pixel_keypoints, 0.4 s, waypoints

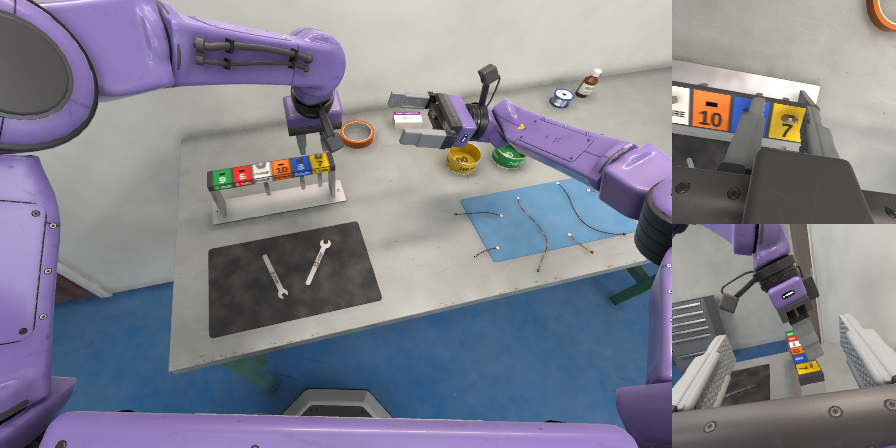R 118 -193 575, -98 0 -19, -11 -83 55, 94. L -46 -161 645, -6 32 95, 97 -18 13, 35. Camera 599, 0 -55 -83

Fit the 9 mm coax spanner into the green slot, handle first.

R624346499 L420321462444380468417387468
